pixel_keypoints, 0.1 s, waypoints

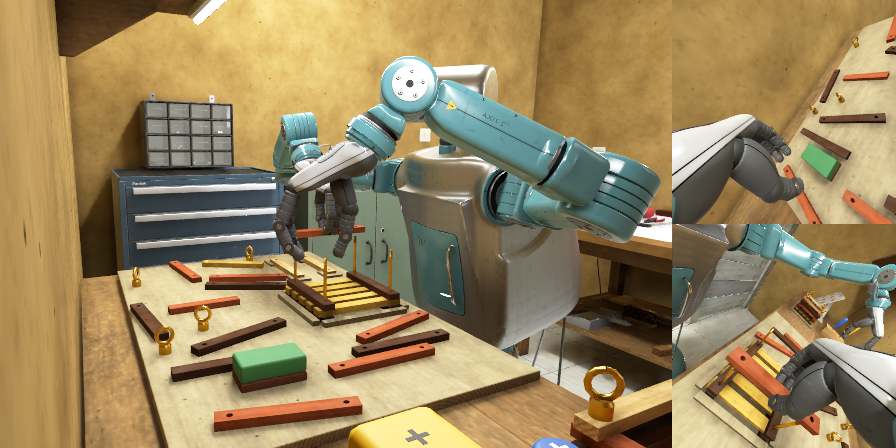R -20 6 1001, -1 98 18, 46 16 -87, 17, tips 15 31 124, 21 64 125, 4 64 125. L -22 30 628, -1 98 17, 99 -1 12, 36, tips 15 -21 124, 21 -72 125, 4 -72 125. Base. Camera 338, 1 -98 -18

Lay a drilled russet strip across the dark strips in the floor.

R489416501486503495492506508t502514496i500491497m500496499 L482391500505532501458533500t500501500i500500500m500500500 B500500500
